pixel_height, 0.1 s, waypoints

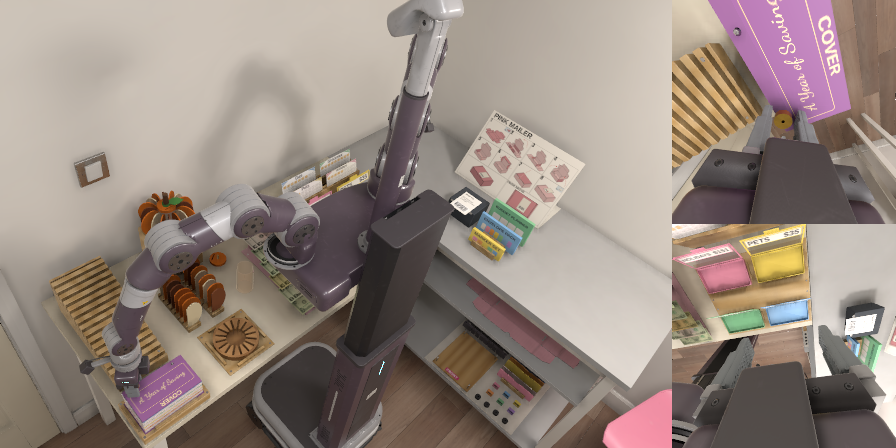R 361 1062 1426, 0 100 0, 72 0 69, 94. L -339 1320 657, 0 100 0, 15 0 -99, 33. Base. Camera 1434, 9 71 70, 99 -13 0

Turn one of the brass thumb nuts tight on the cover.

R401145371500501499500 L133384114500494501476 B500500500
